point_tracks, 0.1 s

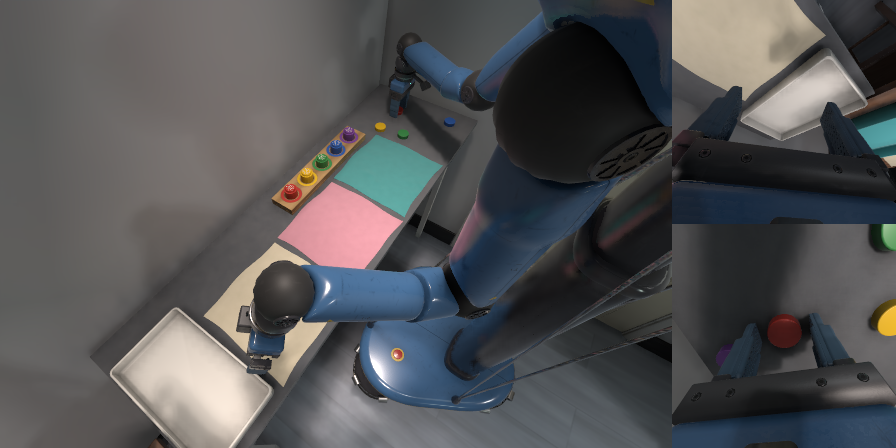R 227 -419 1170, 1 56 83, -58 68 -46, 56. L -136 204 576, -32 53 79, -2 82 -56, 94. Base. Camera 748, -1 -56 -83
0: (402.8, 77.0, 1.071)
1: (402.4, 102.6, 1.187)
2: (392.2, 113.4, 1.152)
10: (270.0, 316.4, 0.482)
11: (254.4, 371.2, 0.544)
12: (263.8, 305.8, 0.608)
base: (0.000, 0.000, 0.000)

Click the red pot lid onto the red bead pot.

0: (402.9, 77.0, 1.070)
1: (400.6, 104.4, 1.181)
2: (394.0, 111.5, 1.158)
